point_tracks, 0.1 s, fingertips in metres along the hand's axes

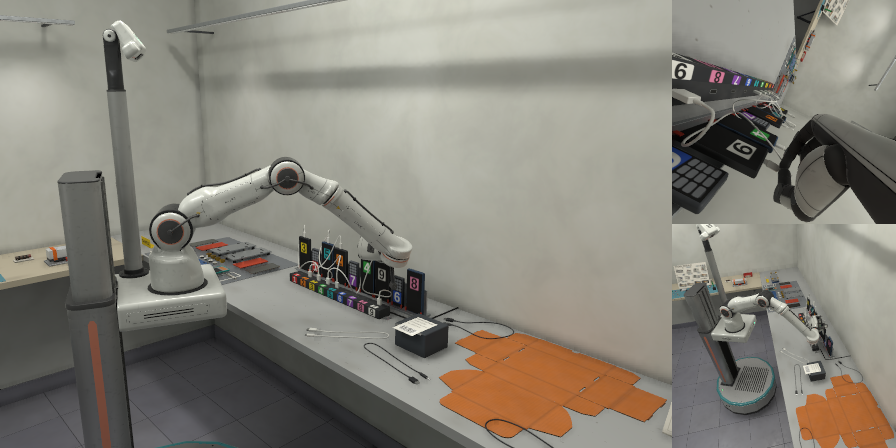R 172 100 1961, 42 3 91, -90 -11 42, 0, tips 23 57 155, 27 74 157, 9 64 89, -15 60 80, -31 59 73. Base. Camera 1538, -1 -97 -24
0: (370.5, 251.2, 1.853)
1: (385.2, 250.9, 1.957)
2: (380.0, 250.2, 1.966)
3 thumb: (0.023, 0.057, 0.155)
4 index: (0.027, 0.074, 0.157)
5 middle: (0.009, 0.064, 0.089)
6 ring: (-0.015, 0.060, 0.080)
7 little: (-0.031, 0.059, 0.073)
base: (0.000, 0.000, 0.000)

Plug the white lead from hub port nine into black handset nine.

0: (370.5, 251.8, 1.854)
1: (385.1, 251.6, 1.958)
2: (379.9, 250.8, 1.967)
3 thumb: (0.025, 0.066, 0.150)
4 index: (0.029, 0.065, 0.152)
6 ring: (-0.015, 0.061, 0.079)
7 little: (-0.030, 0.059, 0.073)
